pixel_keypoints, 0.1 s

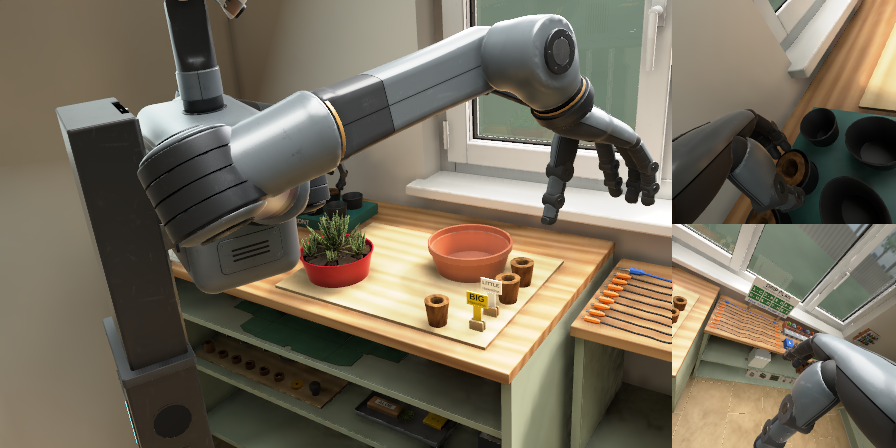R 303 -27 798, 11 92 39, 89 -26 37, 96, tips 17 -13 122, 29 106 123, 6 107 125, -18 107 121. L -16 -108 1907, 11 92 38, -92 23 -31, 49, tips 17 -10 124, 26 -75 125, 6 -75 125, -14 -42 56. Base. Camera 1520, -10 -92 -39

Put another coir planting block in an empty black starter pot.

R754319500t500500500i500500500m500500500r500500500 L489374496477440493508429498t500513500i502483500m500478499r500502508 B500500500
